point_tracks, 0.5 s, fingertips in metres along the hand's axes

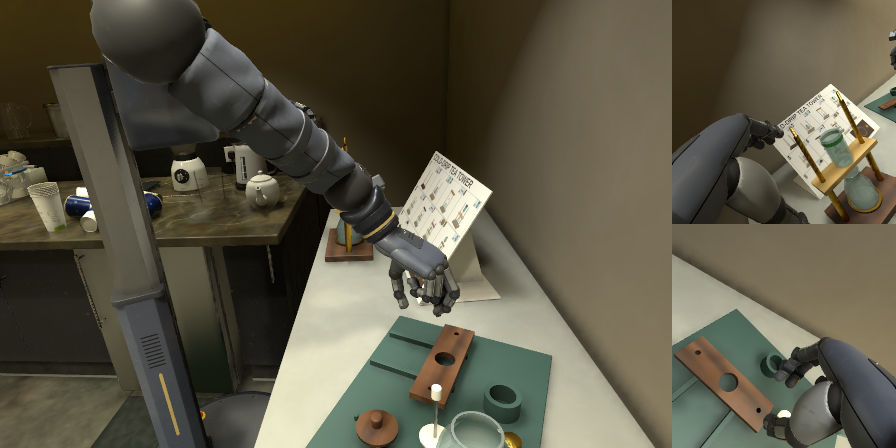R 135 125 634, 7 92 37, 95 5 -32, 38, tips 15 21 125, 24 73 126, 6 74 125, -10 40 66, -21 39 60. L -126 -298 1278, 45 89 -8, -71 40 58, 96, tips 15 12 123, 21 -106 124, 4 -106 125, -13 -107 122, -28 -104 102. Camera 1383, -7 -93 -37
0: (420.3, 232.7, 0.589)
1: (401.6, 299.8, 0.643)
2: (438.5, 304.1, 0.625)
3 thumb: (0.015, 0.021, 0.125)
4 index: (0.024, 0.073, 0.126)
5 middle: (0.006, 0.074, 0.125)
6 ring: (-0.010, 0.040, 0.066)
7 little: (-0.021, 0.039, 0.060)
10: (279.4, 97.6, 1.288)
11: (284.3, 139.6, 1.312)
12: (307.8, 120.0, 1.245)
13 thumb: (0.015, 0.012, 0.123)
14 index: (0.021, -0.106, 0.124)
15 middle: (0.004, -0.106, 0.125)
16 ring: (-0.013, -0.107, 0.122)
17 little: (-0.028, -0.104, 0.102)

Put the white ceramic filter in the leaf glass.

0: (436.4, 282.3, 0.501)
1: (413.8, 354.1, 0.557)
2: (456.9, 363.5, 0.534)
3 thumb: (0.015, 0.021, 0.124)
4 index: (0.024, 0.074, 0.125)
7 little: (-0.021, 0.039, 0.059)
10: (279.4, 97.6, 1.287)
11: (284.3, 139.6, 1.312)
12: (307.8, 120.1, 1.245)
